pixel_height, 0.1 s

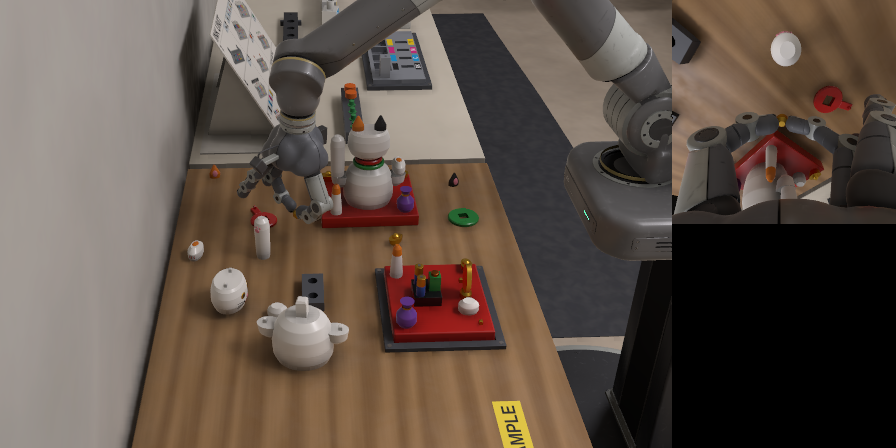R -74 849 1349, -5 100 5, -70 -7 71, 8, tips 0 -19 158, 30 110 169, 0 13 160, -30 110 169. Base. Camera 904, 0 54 84, 100 0 0

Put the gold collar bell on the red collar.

R271196059500500501492t500502499i500500499m500497499r500500499
